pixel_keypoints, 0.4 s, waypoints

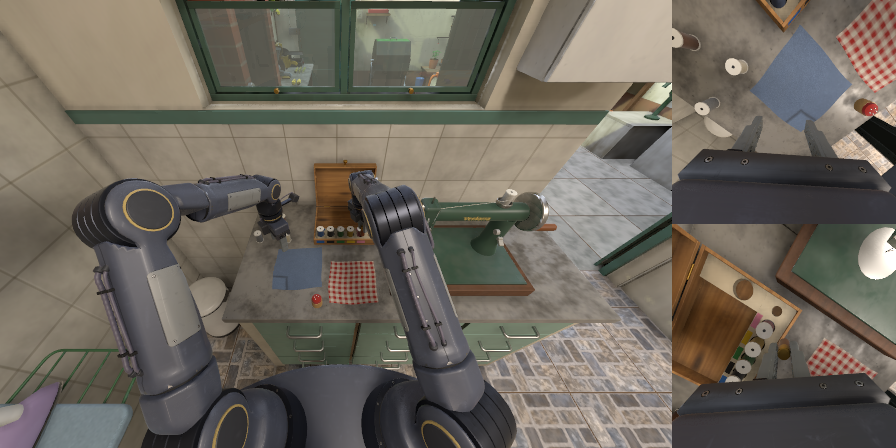R 105 13 858, 11 62 77, 61 57 -55, 17. L -192 60 764, 0 69 72, 63 56 -54, 60. Base. Camera 739, 0 -69 -73

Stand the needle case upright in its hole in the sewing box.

R533461534532491525535496535 L436487501 B500500500
